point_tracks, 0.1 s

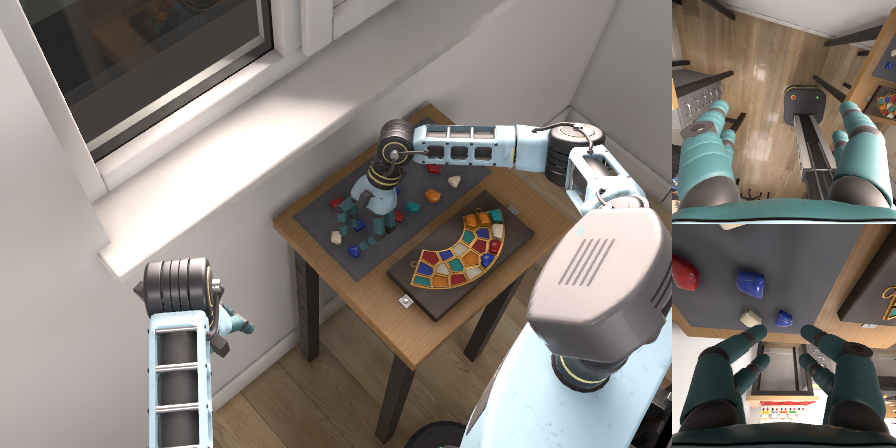R 46 17 1484, -28 73 62, 77 56 -32, 34, tips 19 -25 131, 19 25 131, -19 25 131, -19 -25 131. L -175 179 1016, -2 49 87, 58 -71 41, 112, tips 19 66 131, 19 -66 131, -19 -66 131, -19 66 131. Base. Camera 1366, 2 -49 -87
0: (377.9, 185.2, 1.409)
1: (348.0, 224.2, 1.492)
2: (369.3, 239.6, 1.475)
3: (0.019, -0.025, 0.131)
4: (0.019, 0.025, 0.131)
5: (-0.019, 0.025, 0.131)
6: (-0.019, -0.025, 0.131)
10: (192.1, 322.6, 0.912)
11: (236.3, 319.0, 1.043)
12: (172.8, 395.0, 0.989)
13: (0.019, 0.066, 0.131)
14: (0.019, -0.066, 0.131)
15: (-0.019, -0.066, 0.131)
16: (-0.019, 0.066, 0.131)
base: (0.000, 0.000, 0.000)

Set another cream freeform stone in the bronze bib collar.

0: (361.7, 190.9, 1.401)
1: (331.0, 215.9, 1.500)
2: (340.3, 238.4, 1.476)
10: (191.9, 322.7, 0.912)
11: (236.2, 319.0, 1.043)
12: (172.6, 395.1, 0.989)
